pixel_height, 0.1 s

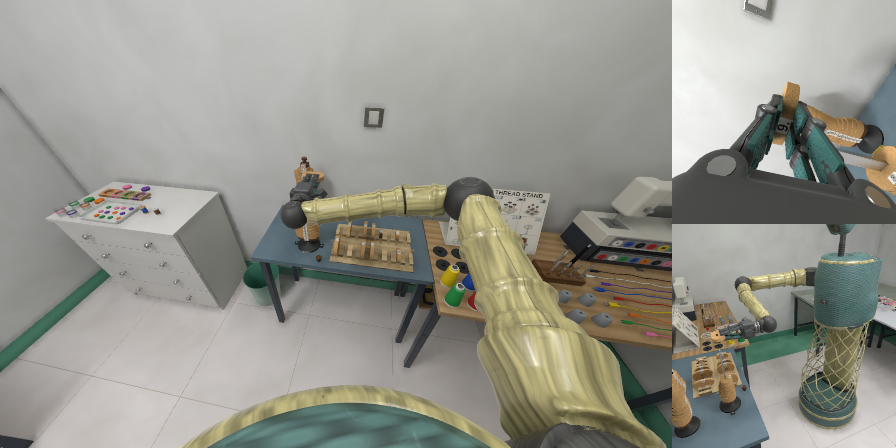R -92 431 776, 15 2 99, 1 100 -3, 15. Base. Head -10 40. Camera 823, 0 64 76, 100 0 0

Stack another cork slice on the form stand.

R303180384502502502485 B500500500
